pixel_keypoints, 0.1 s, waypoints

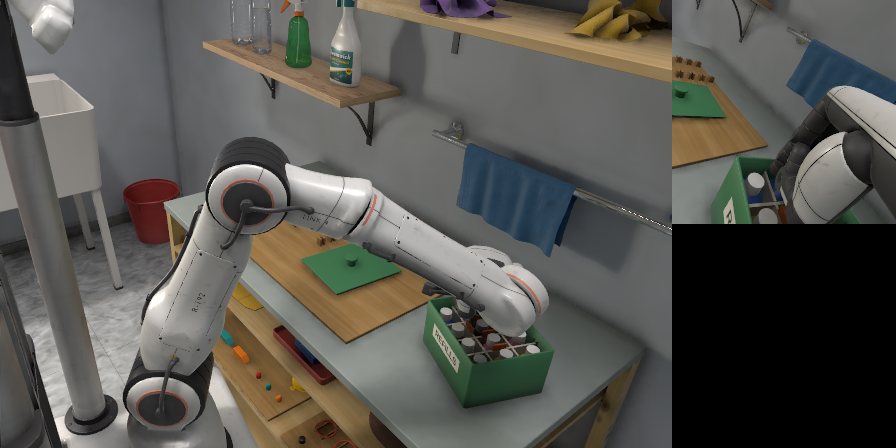R 246 149 1101, -9 57 82, 26 -78 57, 0, tips 30 63 114, 25 68 177, 9 62 105, -14 57 94, -31 55 85. Base. Camera 787, 4 -87 -50

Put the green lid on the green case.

R635530511618594499618582501t501500501i500500500m500500500r500500499l499500500 B500499500
